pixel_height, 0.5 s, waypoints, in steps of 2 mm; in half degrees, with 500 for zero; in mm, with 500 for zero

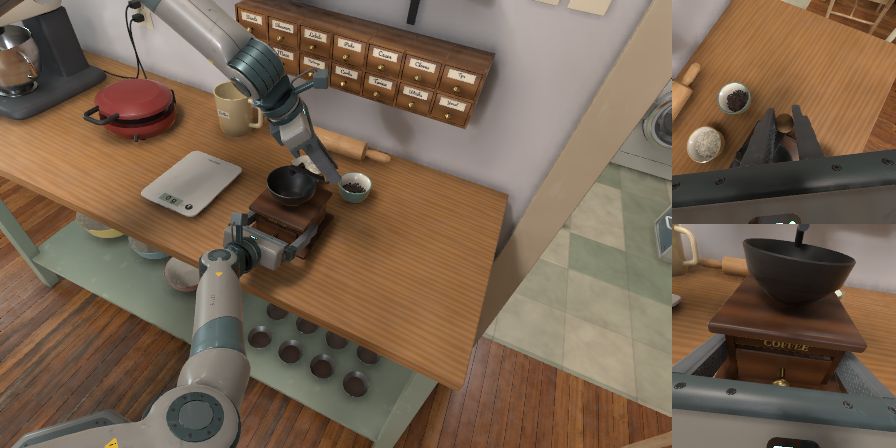R -57 687 655, 42 31 85, 90 0 -44, 124. L 35 514 634, 53 84 10, 19 0 -98, 25. Camera 1606, 6 72 69, 100 -8 0

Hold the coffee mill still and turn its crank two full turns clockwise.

R287219459500500500490 L310182546500500500497
